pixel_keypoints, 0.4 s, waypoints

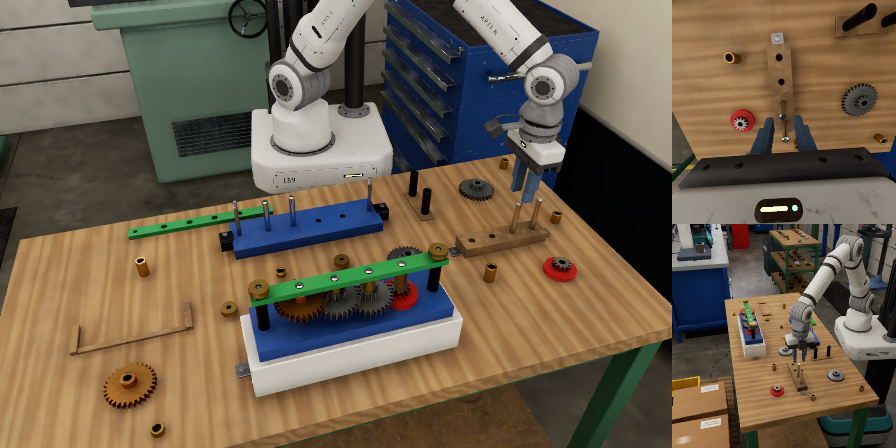R 356 -63 1023, 1 78 63, -28 -61 75, 28. Base. Camera 724, -1 -78 -63

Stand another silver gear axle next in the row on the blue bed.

R694392522687482520674460520 B500500500
